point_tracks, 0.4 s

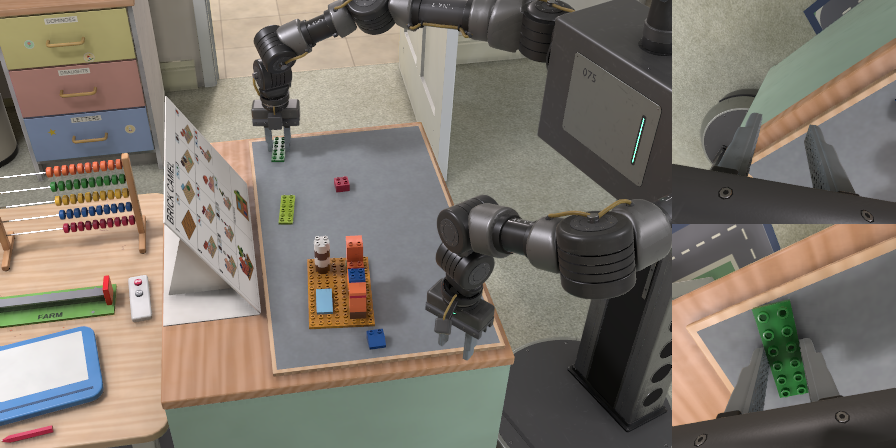R -140 -192 2076, 2 76 65, 100 -1 -3, 31. L 215 217 1520, 2 75 66, -76 -41 50, 42. Base. Camera 2035, -2 -76 -65
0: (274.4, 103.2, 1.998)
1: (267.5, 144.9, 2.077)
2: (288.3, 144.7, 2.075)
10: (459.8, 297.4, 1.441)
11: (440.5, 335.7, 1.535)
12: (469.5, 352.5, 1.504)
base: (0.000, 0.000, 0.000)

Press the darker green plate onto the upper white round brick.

0: (276.3, 99.7, 1.956)
1: (275.6, 142.3, 2.035)
2: (284.0, 142.2, 2.034)
10: (459.9, 297.5, 1.441)
11: (440.6, 335.8, 1.535)
12: (469.6, 352.6, 1.504)
